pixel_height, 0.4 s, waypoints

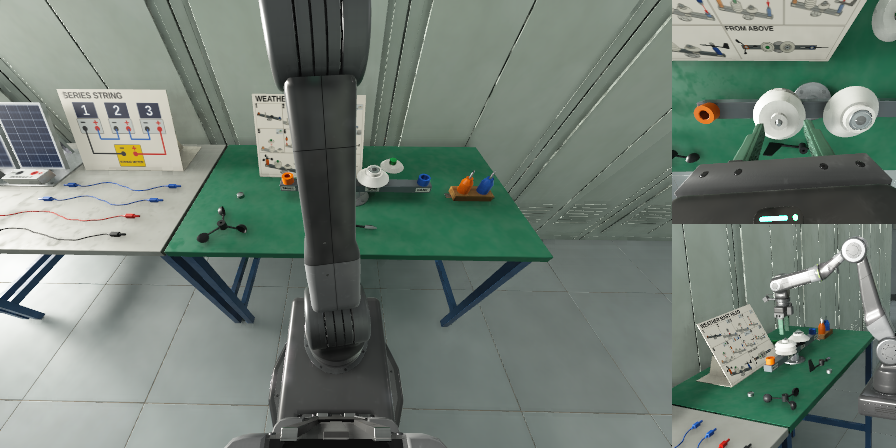R -7 413 639, 0 100 0, 100 0 6, 56. Base. Head 0 50. Camera 588, 0 77 64, 100 0 0

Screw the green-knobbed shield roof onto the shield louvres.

R358148157500452500500 B500500500
